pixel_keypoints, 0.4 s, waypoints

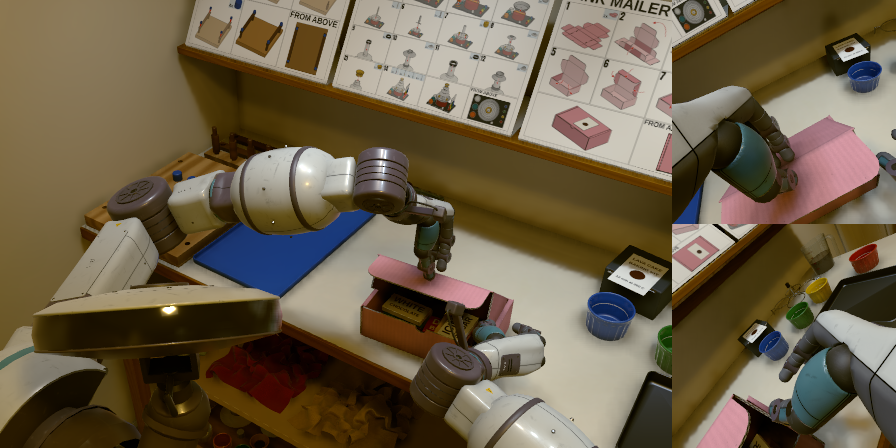R 292 180 1301, 8 -18 98, 99 14 -5, 16, tips 21 32 152, 23 80 155, 9 56 86. L 175 73 1350, 11 86 50, -54 48 -69, 10, tips 22 -40 153, 30 -70 155, 6 -70 155. Base. Camera 1852, 0 -82 -57

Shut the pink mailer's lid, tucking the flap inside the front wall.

R712695480679661483709660483t500492500i498510500m500499507 L587491502587582505593573500t500494500i500507500m500501499 B500500500
